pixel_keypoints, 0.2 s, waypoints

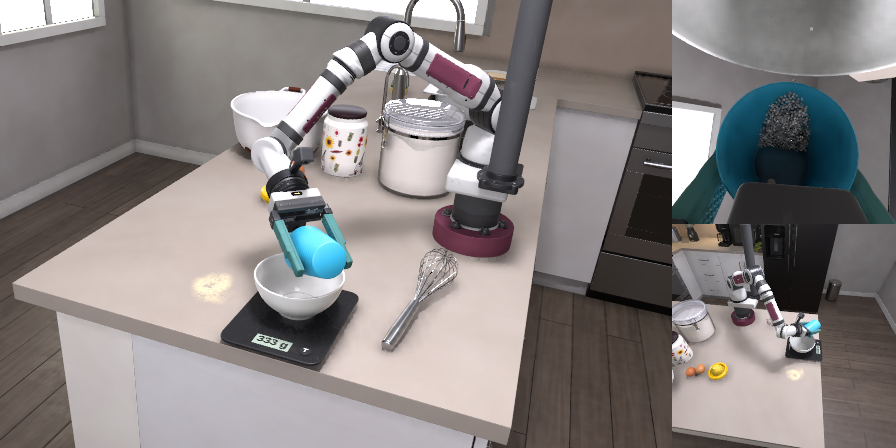R -21 59 957, 36 74 -57, 90 -12 42, 68. Camera 625, 8 -89 -44

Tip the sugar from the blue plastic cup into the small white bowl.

R457474510460557504507546499
